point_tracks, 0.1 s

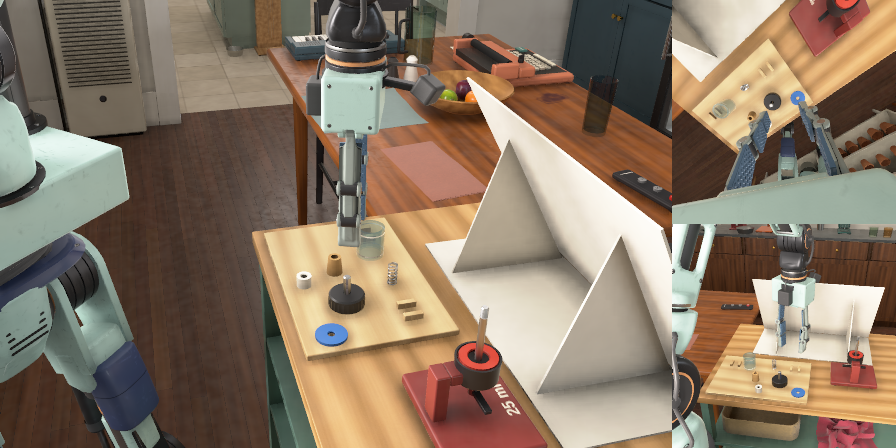R 20 -10 819, 0 87 50, -13 50 -86, 52. Base. Camera 566, 1 -86 -50
0: (353.4, 119.0, 0.759)
1: (354.8, 200.5, 0.850)
2: (348.1, 230.1, 0.788)
base: (0.000, 0.000, 0.000)

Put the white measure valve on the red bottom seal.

0: (327.2, 128.1, 0.804)
1: (329.4, 204.5, 0.895)
2: (323.3, 232.9, 0.833)
